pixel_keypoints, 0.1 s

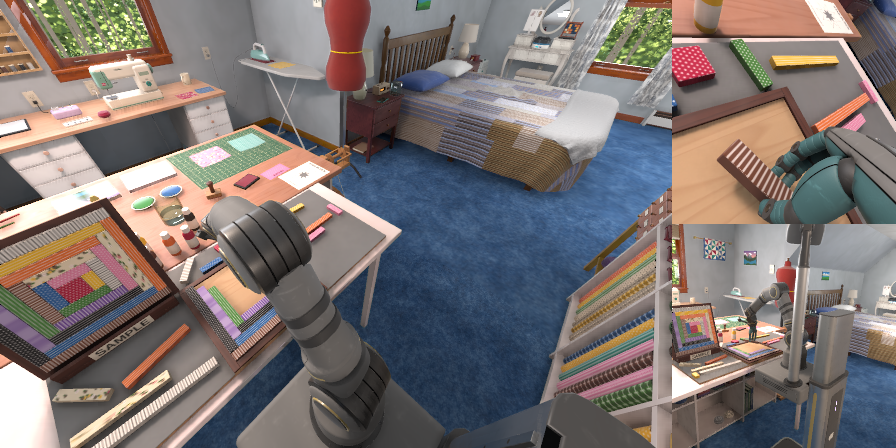R -248 119 737, -13 88 45, 40 -37 84, 18, tips 12 24 104, 20 54 105, 5 55 105. Base. Camera 670, 0 -72 -70

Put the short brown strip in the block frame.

R405527458399583467406578450t501511497i499494498m500495498 B500500500
